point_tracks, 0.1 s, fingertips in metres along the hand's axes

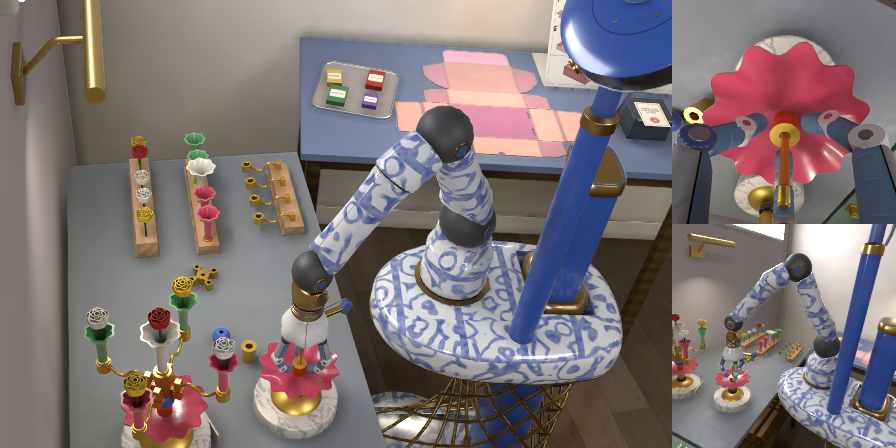R -70 264 1708, -12 72 68, 4 69 -72, 36, tips 0 -26 147, 23 13 146, -23 13 147. Base. Camera 1489, 10 -73 -68
0: (304.5, 319.8, 1.626)
1: (298.5, 348.7, 1.728)
2: (298.9, 372.1, 1.688)
3 thumb: (0.000, -0.026, 0.147)
4 index: (0.023, 0.013, 0.146)
5 middle: (-0.023, 0.013, 0.147)
base: (0.000, 0.000, 0.000)

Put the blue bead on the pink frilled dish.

0: (305.5, 310.8, 1.611)
1: (299.2, 337.3, 1.719)
2: (299.9, 367.2, 1.667)
3 thumb: (0.000, -0.035, 0.147)
4 index: (0.030, 0.018, 0.146)
5 middle: (-0.030, 0.017, 0.147)
